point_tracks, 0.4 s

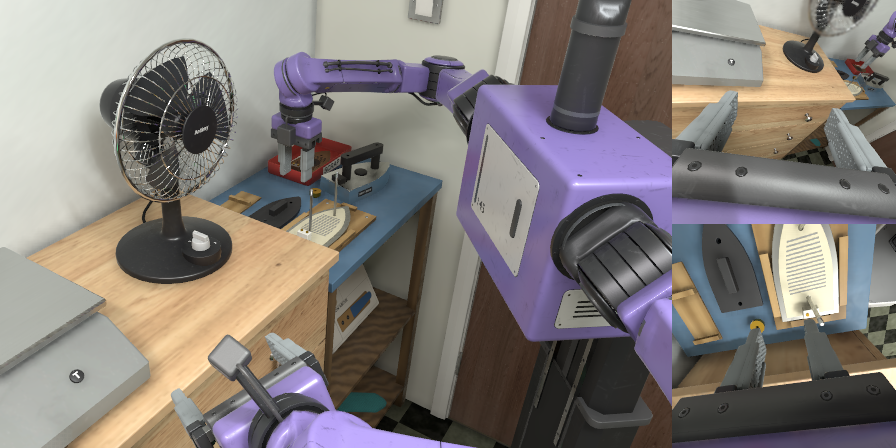R -85 -112 1345, -5 84 53, 85 31 -42, 43. L -101 149 618, -48 -14 86, 81 -44 38, 94. Base. Camera 775, 5 -85 -52
0: (295.6, 117.4, 1.281)
1: (282.7, 166.1, 1.358)
2: (307.2, 174.4, 1.332)
10: (281.9, 427.5, 0.515)
11: (280.8, 345.6, 0.640)
12: (178.6, 408.2, 0.597)
base: (0.000, 0.000, 0.000)

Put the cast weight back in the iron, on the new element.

0: (281.4, 115.8, 1.374)
1: (269.8, 161.7, 1.450)
2: (292.4, 169.3, 1.424)
10: (281.8, 427.2, 0.515)
11: (280.7, 345.4, 0.640)
12: (178.5, 408.0, 0.597)
